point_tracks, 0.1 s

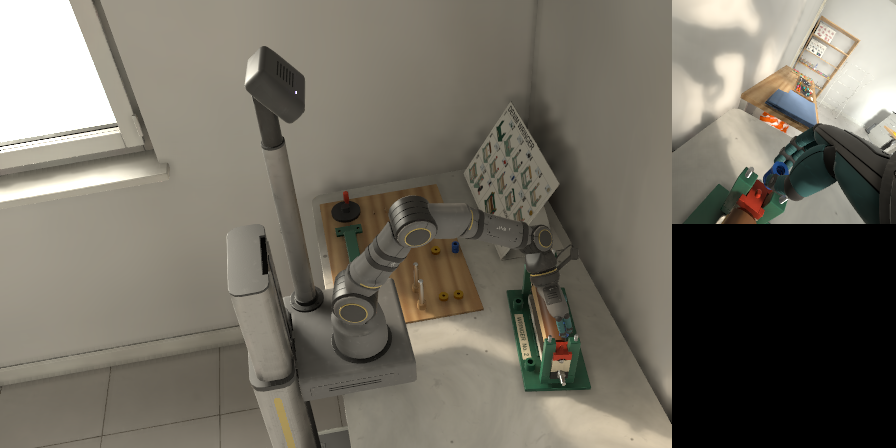R 525 234 1612, 39 70 61, -4 67 -74, 13, tips 13 26 104, 17 52 105, 4 52 105. Base. Camera 2283, -12 -73 -67
0: (554.2, 291.7, 1.539)
1: (563.1, 319.5, 1.624)
2: (566.0, 330.8, 1.600)
3: (0.013, 0.026, 0.104)
4: (0.017, 0.052, 0.105)
5: (0.004, 0.052, 0.105)
base: (0.000, 0.000, 0.000)

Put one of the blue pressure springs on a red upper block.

0: (554.4, 299.1, 1.557)
1: (562.7, 328.7, 1.638)
2: (564.5, 335.5, 1.623)
3: (0.014, 0.041, 0.100)
4: (0.017, 0.044, 0.102)
5: (0.004, 0.044, 0.101)
